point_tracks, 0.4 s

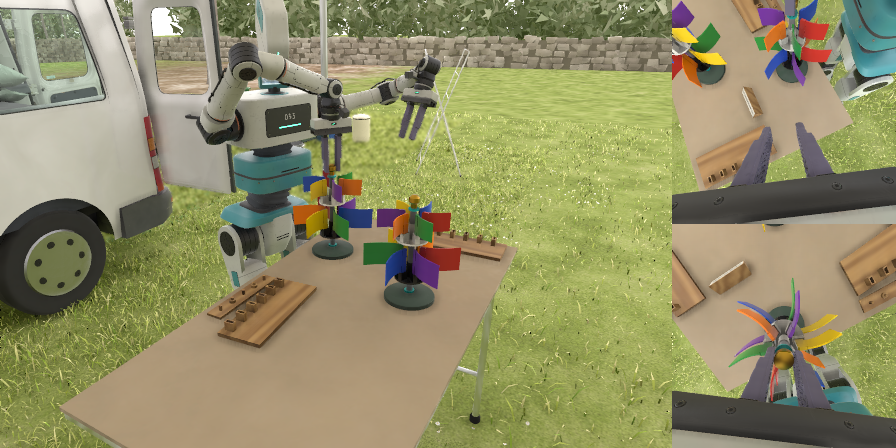R -14 -188 1621, 1 92 38, -93 15 -35, 29. L 259 -322 1754, -31 95 8, -68 -28 68, 38. Base. Camera 1527, -1 -93 -38
0: (330.3, 131.3, 1.575)
1: (337.6, 166.1, 1.629)
2: (324.0, 167.8, 1.612)
10: (416.8, 102.5, 1.744)
11: (400.2, 133.3, 1.774)
12: (412.5, 135.7, 1.735)
base: (0.000, 0.000, 0.000)

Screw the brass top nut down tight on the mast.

0: (330.3, 131.3, 1.575)
1: (338.3, 165.2, 1.639)
2: (323.2, 168.7, 1.602)
10: (416.9, 102.5, 1.744)
11: (400.2, 133.2, 1.774)
12: (412.6, 135.7, 1.735)
